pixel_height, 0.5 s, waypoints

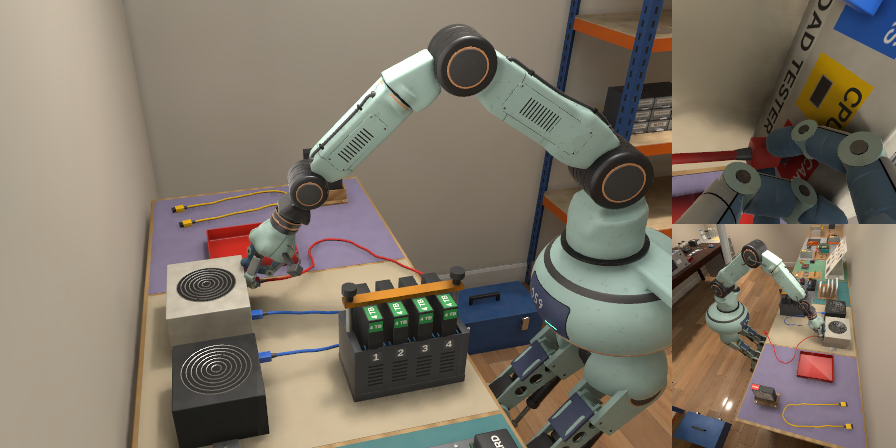R -187 697 997, -51 86 1, -86 -51 -7, 26, tips 0 28 102, 10 -9 137, -20 -6 144. Base. Camera 757, -1 49 87, 100 2 0

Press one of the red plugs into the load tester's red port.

R247281061500501500485i479503487m528502488 B500500500
